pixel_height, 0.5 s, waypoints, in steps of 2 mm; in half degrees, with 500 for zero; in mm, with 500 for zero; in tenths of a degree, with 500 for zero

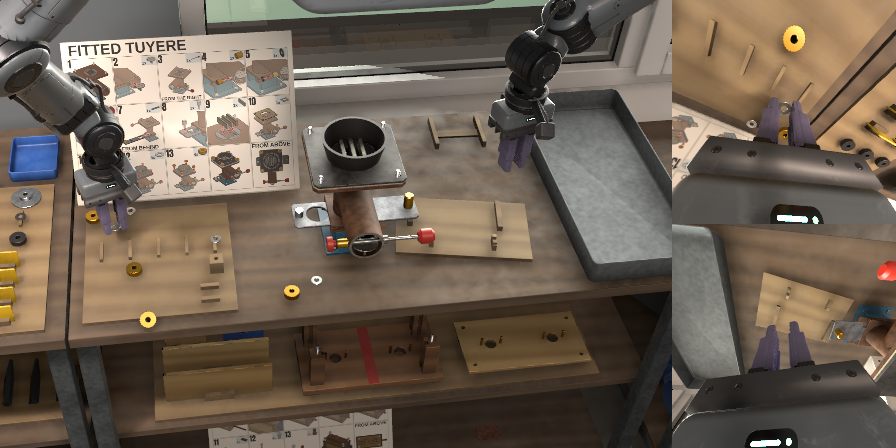R 345 1077 1291, 0 100 0, -91 0 -41, 18. L -345 1211 1248, 0 100 1, -87 1 -49, 18. Base. Camera 2075, 3 69 72, 100 -4 0

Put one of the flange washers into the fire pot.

R511159499500500500500 L205190475500456500482 B500500500
